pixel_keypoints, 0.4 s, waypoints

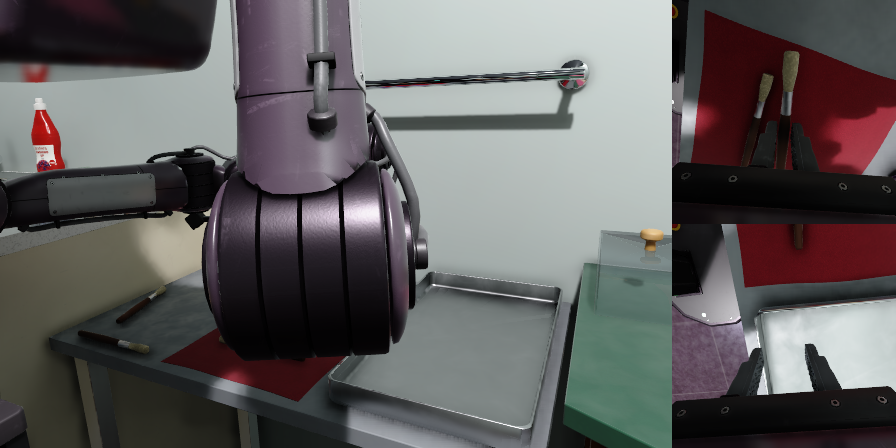R 35 117 640, 4 97 25, 47 -24 85, 46. L -133 132 815, 4 97 25, 27 -25 93, 15. Base. Camera 1104, -4 -97 -25

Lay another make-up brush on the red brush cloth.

R522499501 L421522489433623485422634492 B499500500
